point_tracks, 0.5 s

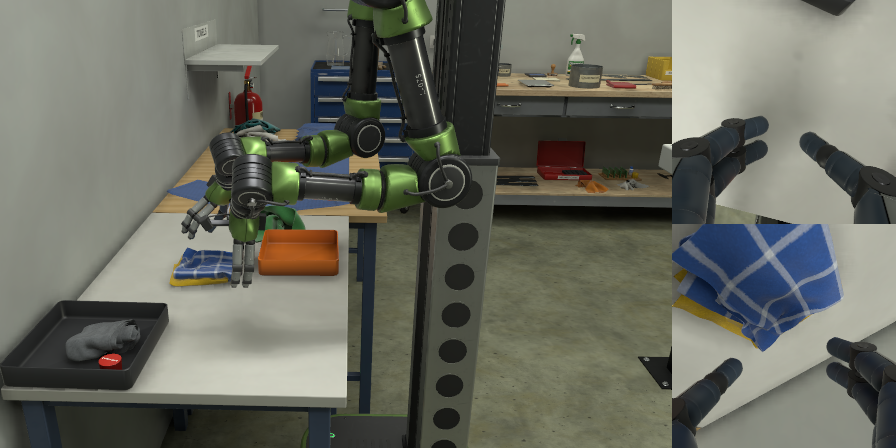R -334 12 1527, -54 78 31, -41 8 -91, 71, tips 0 -45 146, 12 44 147, -12 44 147. L -194 102 1241, -13 92 37, -23 -39 89, 26, tips 0 22 146, 12 -22 147, -12 -21 147. Base. Camera 686, 1 -93 -37
0: (223.3, 189.0, 1.489)
1: (210.8, 226.3, 1.568)
2: (188.4, 229.6, 1.485)
3: (0.000, -0.045, 0.146)
4: (0.012, 0.044, 0.147)
5: (-0.012, 0.044, 0.147)
10: (243.1, 218.8, 1.197)
11: (237.3, 268.7, 1.261)
12: (239.4, 279.4, 1.220)
13: (0.000, 0.022, 0.146)
14: (0.012, -0.022, 0.147)
15: (-0.012, -0.021, 0.147)
base: (0.000, 0.000, 0.000)

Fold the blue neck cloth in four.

0: (219.4, 188.3, 1.484)
1: (205.4, 224.4, 1.564)
2: (193.8, 235.7, 1.477)
10: (243.0, 220.0, 1.191)
11: (237.3, 270.2, 1.255)
12: (239.3, 280.9, 1.214)
13: (0.000, 0.022, 0.145)
14: (0.012, -0.021, 0.147)
